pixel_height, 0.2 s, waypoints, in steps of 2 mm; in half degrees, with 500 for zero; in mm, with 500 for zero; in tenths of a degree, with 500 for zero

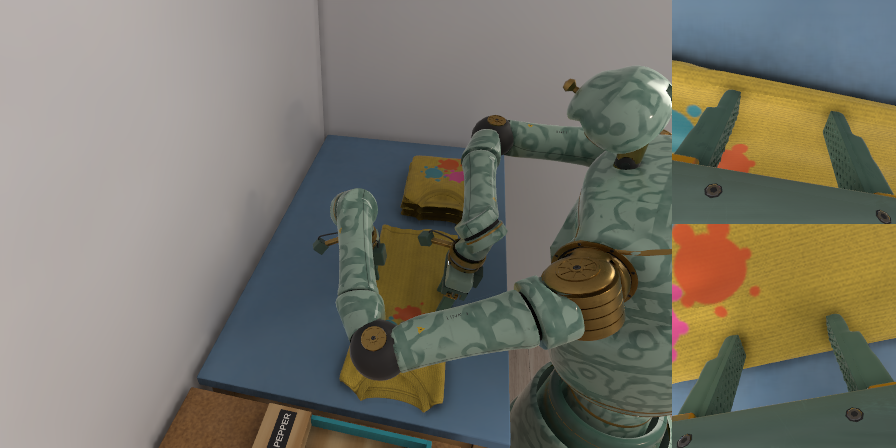R 200 782 708, -23 97 6, 25 0 97, 63. L 53 779 748, 17 98 -4, 25 0 97, 65. Base. Camera 1614, -2 63 78, 100 3 0

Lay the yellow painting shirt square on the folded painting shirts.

R440301413 L369287415500500500500 B500500500
